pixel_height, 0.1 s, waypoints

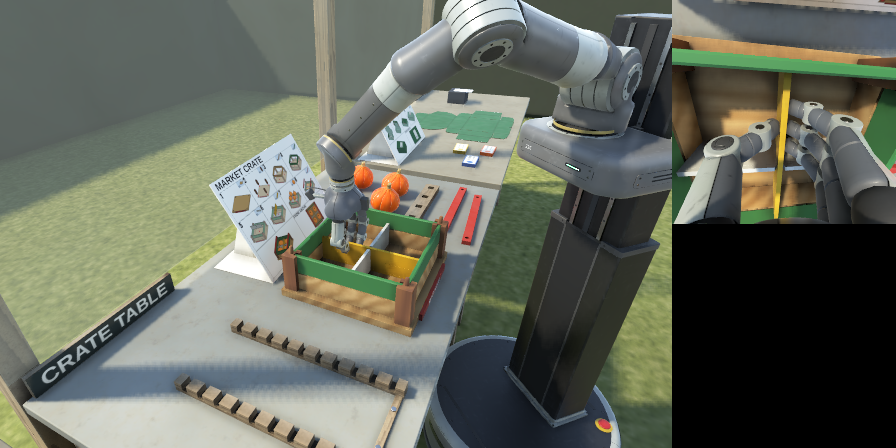R 17 589 908, 6 99 11, 42 -13 90, 3, tips 0 -16 175, 30 11 178, 0 10 178, -30 9 178. Base. Camera 677, -1 51 86, 100 2 0

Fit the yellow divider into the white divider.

R346241088500501500504t500499500i500503500m500503500r500503500 B500500500
